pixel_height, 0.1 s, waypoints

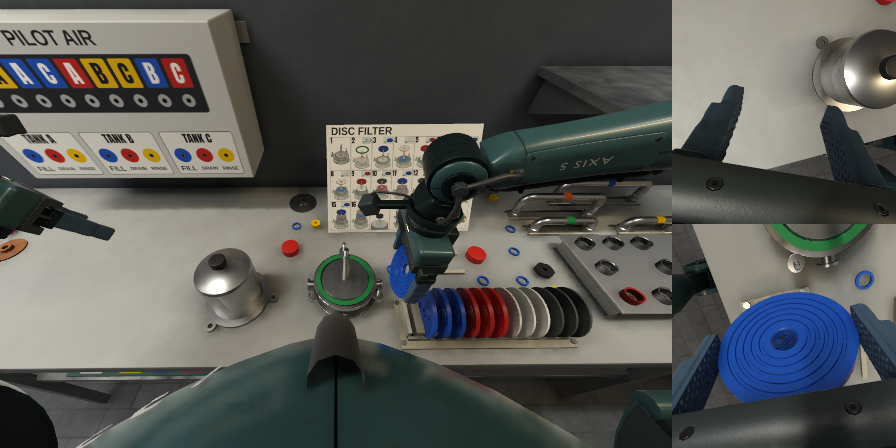R 121 369 239, -5 100 1, 0 -1 100, 97. L -398 291 270, 18 91 38, 91 0 -42, 61. Base. Head 0 47. Camera 562, 0 73 68, 100 0 0

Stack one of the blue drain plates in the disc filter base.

R380250203500500554490 L088225269500500500500 B500500500 E497496
